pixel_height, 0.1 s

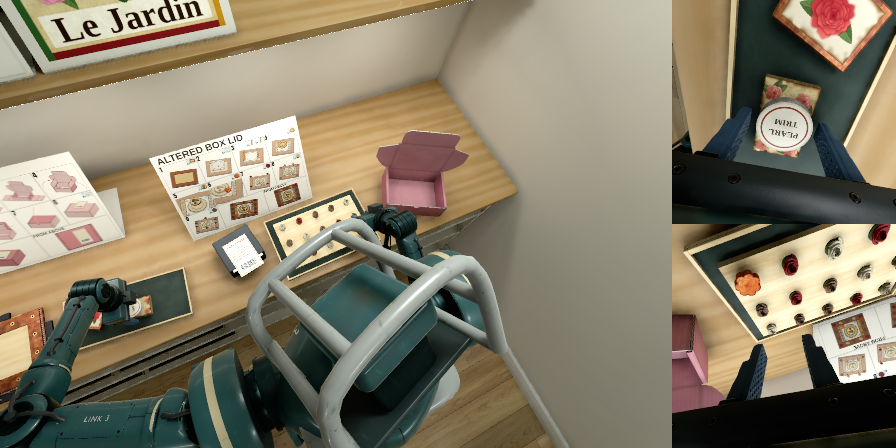R 166 929 433, -35 81 47, -89 -14 -42, 40. L -492 1028 161, 0 100 0, -32 0 95, 71. Base. Camera 1063, 9 91 40, 100 -9 0

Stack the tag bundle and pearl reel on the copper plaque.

R360215135 L131307036500500500503 B500500500
